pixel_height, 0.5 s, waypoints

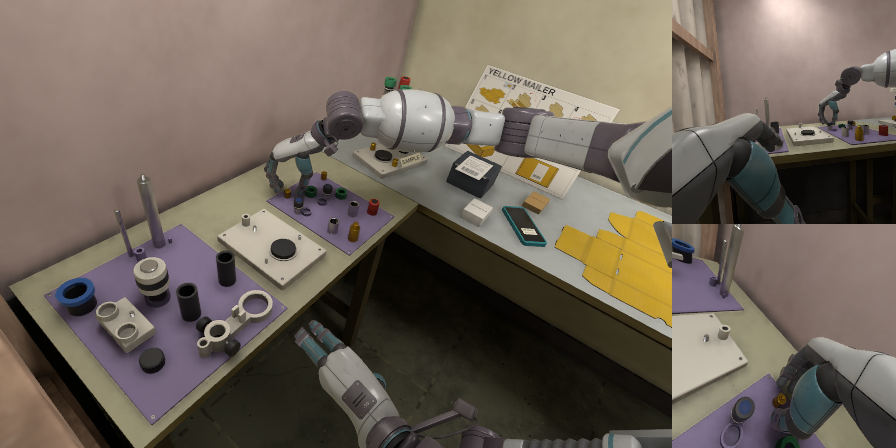R -49 602 825, 0 100 0, -97 0 24, 35, tips 22 30 153, 34 85 155, 9 86 154. L 87 606 341, -5 73 68, 78 46 -43, 119, tips 21 14 152, 30 -130 154, 6 -130 154. Base. Camera 636, 8 65 75, 99 -13 0

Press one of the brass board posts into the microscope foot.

R287189024500499500501t500500500i500498500m500501500 L340359031500500500500t500500500i500500500m500500500 B500500500
